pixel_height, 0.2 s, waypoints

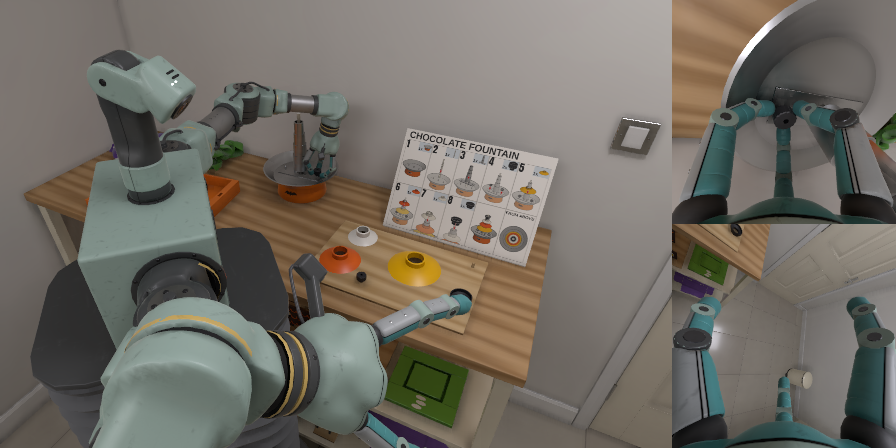R 73 373 270, 69 57 44, 70 -36 -62, 142, tips 0 -82 147, 71 41 147, -71 41 147. L -58 726 1283, -24 97 10, -90 -18 -40, 25, tips 0 20 147, 18 -10 146, -17 -10 144. Camera 820, 0 59 81, 100 0 0

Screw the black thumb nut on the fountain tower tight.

L317170094516435493503t500501499i500499499m498499500
